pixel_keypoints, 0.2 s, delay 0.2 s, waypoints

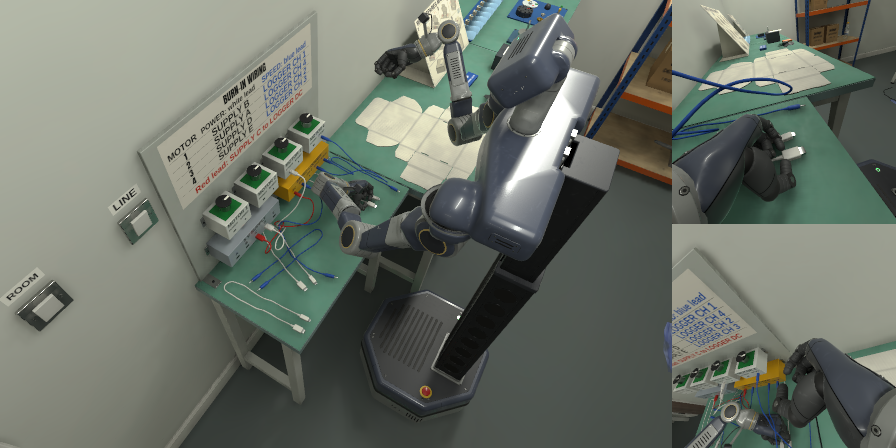R 147 -467 1385, -55 83 -3, -67 -43 60, 6, tips 17 32 106, 18 63 108, 6 43 74, -10 40 66, -21 39 60. L 115 -71 1558, 42 66 62, -46 75 -47, 6, tips 17 -32 106, 19 -62 107, 6 -44 74, -10 -40 66, -22 -39 59. Base. Camera 1216, 2 -59 -81

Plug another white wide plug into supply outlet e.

R565234500549281498541278502t499499500i499499501m500500500r500500500l500500500 L518436503530475503531470500t500500500i500503501m499500500r500500500l500500500 B500500500
